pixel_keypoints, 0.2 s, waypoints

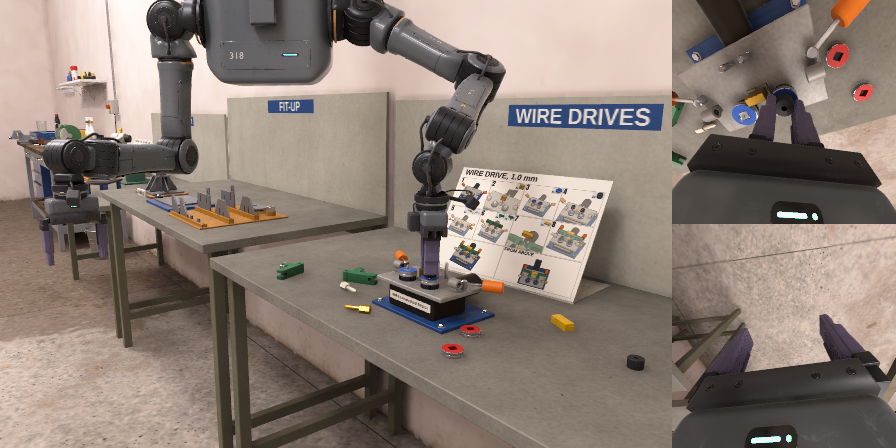R -550 66 1169, 2 98 17, -78 12 -62, 94. L 193 88 1140, 1 98 21, 3 21 -98, 24. Base. Camera 442, -1 -98 -21

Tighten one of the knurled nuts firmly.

R237461499 L594477499591566504595559492 B500500500
